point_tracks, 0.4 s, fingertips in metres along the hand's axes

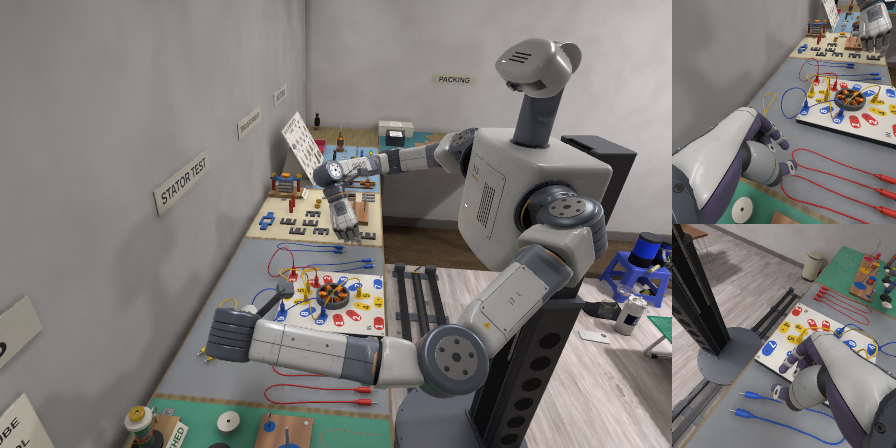R 70 46 1192, 36 73 58, 10 59 -80, 7, tips 15 31 124, 15 63 125, 6 43 74, -10 41 66, -22 39 59. L -130 235 782, 38 63 68, 58 41 -70, 8, tips 15 -30 125, 15 -63 125, 6 -43 74, -10 -40 66, -22 -39 60. Base. Camera 744, 3 -88 -48
0: (344.2, 209.0, 1.122)
1: (356.9, 235.1, 1.203)
2: (358.2, 240.6, 1.181)
3 thumb: (0.015, 0.031, 0.124)
4 index: (0.015, 0.063, 0.125)
5 middle: (0.006, 0.043, 0.074)
6 ring: (-0.010, 0.041, 0.066)
7 little: (-0.022, 0.039, 0.059)
10: (239.1, 310.1, 0.700)
11: (274.4, 342.3, 0.772)
12: (268.1, 333.8, 0.791)
13 thumb: (0.015, -0.030, 0.125)
14 index: (0.015, -0.063, 0.125)
15 middle: (0.006, -0.043, 0.074)
16 ring: (-0.010, -0.040, 0.066)
17 little: (-0.022, -0.039, 0.060)
base: (0.000, 0.000, 0.000)

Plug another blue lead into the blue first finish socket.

0: (342.6, 234.6, 1.189)
1: (361.4, 254.6, 1.265)
2: (364.2, 259.2, 1.242)
3 thumb: (0.014, 0.031, 0.124)
4 index: (0.015, 0.062, 0.125)
10: (238.7, 310.4, 0.700)
11: (274.2, 342.7, 0.772)
12: (267.8, 334.0, 0.792)
14 index: (0.015, -0.064, 0.126)
15 middle: (0.006, -0.043, 0.075)
16 ring: (-0.010, -0.041, 0.066)
17 little: (-0.021, -0.039, 0.060)
